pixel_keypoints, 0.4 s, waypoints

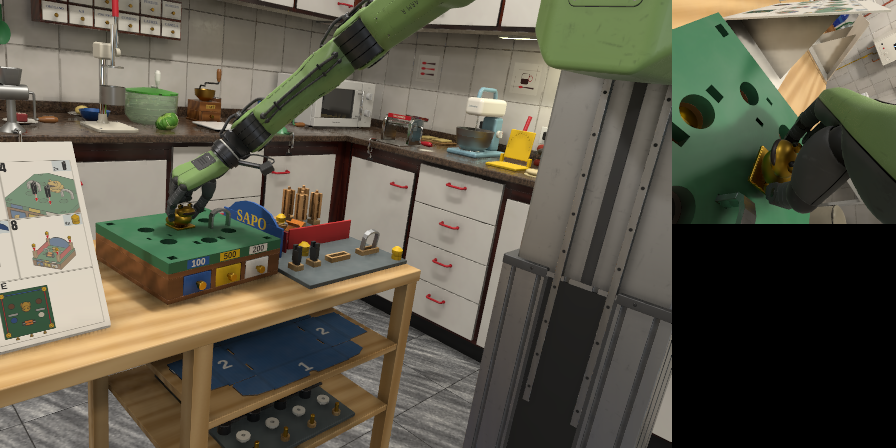R -312 -19 1073, -43 79 44, -65 7 -75, 21, tips 14 22 124, 17 70 125, 7 45 63, -11 43 56. Base. Camera 1225, 12 -95 -28

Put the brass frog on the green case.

R365409501353483496343485506t503525494i502474492m500499500r500500500 B500500500
